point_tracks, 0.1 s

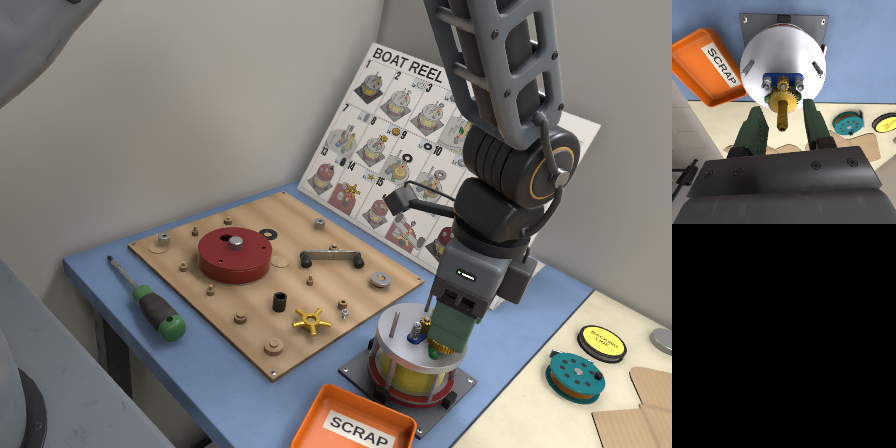R 126 99 543, -15 84 53, 52 -38 76, 45. Base. Camera 455, 15 -84 -52
0: (493.1, 221.2, 0.480)
1: (445.5, 336.0, 0.518)
2: (467.0, 303.0, 0.567)
base: (0.000, 0.000, 0.000)

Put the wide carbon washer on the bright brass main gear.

0: (493.8, 184.8, 0.470)
1: (446.1, 305.1, 0.508)
2: (466.4, 273.5, 0.558)
